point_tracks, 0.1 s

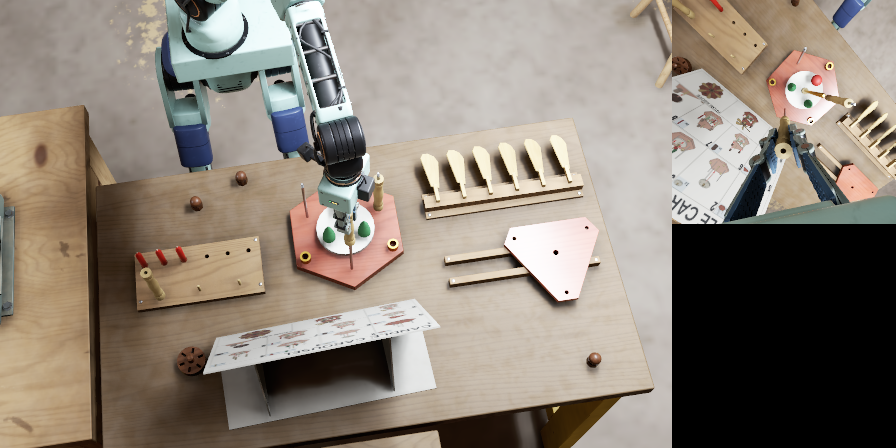R 21 -9 1650, 4 44 90, 37 -84 39, 19. Base. Camera 1747, -4 -43 -90
0: (343.8, 187.5, 1.543)
1: (342.1, 226.9, 1.643)
2: (349.8, 209.3, 1.658)
base: (0.000, 0.000, 0.000)

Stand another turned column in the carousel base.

0: (345.2, 200.9, 1.586)
1: (345.0, 233.9, 1.690)
2: (348.9, 225.1, 1.698)
